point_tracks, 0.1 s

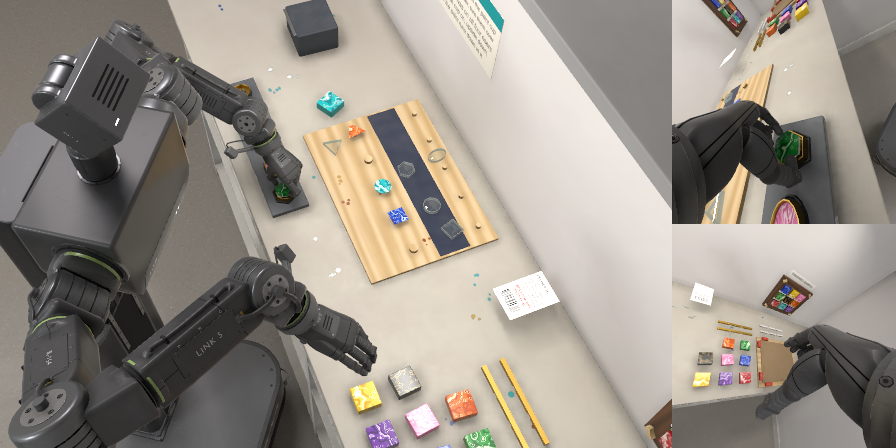R 2 181 1159, 1 52 85, 97 20 -14, 81, tips 13 -10 103, 18 89 104, 3 90 105, -11 90 102, -24 88 86. L -120 -78 1810, -1 54 84, -77 -53 34, 20, tips 14 -16 91, 14 -60 92, 6 -37 55, -8 -35 49, -18 -35 44. Base. Camera 1531, -2 -52 -85
0: (335.1, 310.3, 1.057)
1: (303.4, 337.8, 1.166)
2: (369.5, 352.8, 1.152)
3: (0.013, -0.010, 0.103)
4: (0.018, 0.089, 0.104)
5: (0.003, 0.090, 0.105)
6: (-0.011, 0.090, 0.102)
7: (-0.024, 0.088, 0.086)
10: (280.5, 157.3, 1.710)
11: (276.7, 184.8, 1.817)
12: (289.7, 193.8, 1.804)
13: (0.014, -0.016, 0.091)
14: (0.014, -0.060, 0.092)
15: (0.006, -0.037, 0.055)
16: (-0.008, -0.035, 0.049)
17: (-0.018, -0.035, 0.044)
base: (0.000, 0.000, 0.000)

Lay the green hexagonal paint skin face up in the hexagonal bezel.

0: (335.2, 310.5, 1.057)
1: (303.5, 337.8, 1.166)
2: (369.5, 352.9, 1.152)
10: (280.7, 158.8, 1.714)
11: (276.7, 186.0, 1.821)
12: (289.9, 195.1, 1.808)
13: (0.014, -0.015, 0.091)
14: (0.014, -0.061, 0.092)
16: (-0.008, -0.034, 0.049)
17: (-0.018, -0.035, 0.043)
